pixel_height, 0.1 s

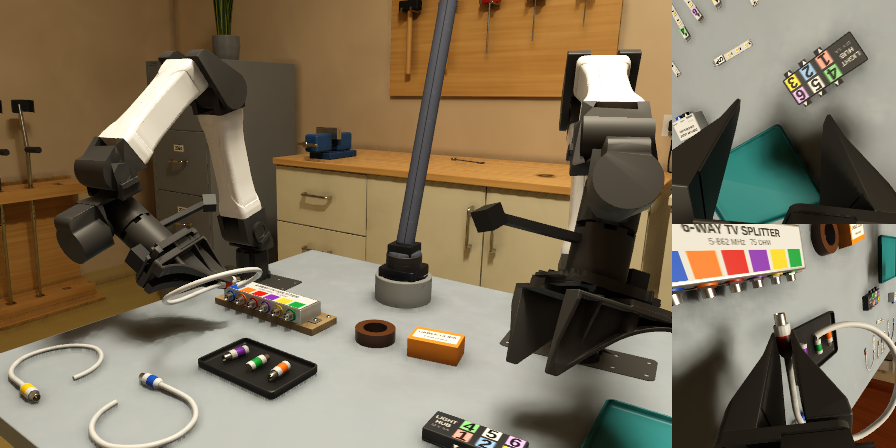R -170 275 804, 74 63 -23, 52 -75 -40, 13. L 193 247 495, -28 89 -36, -14 33 93, 75. Camera 354, 0 23 97, 100 0 0

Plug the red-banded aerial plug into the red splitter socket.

R225294053498498499495
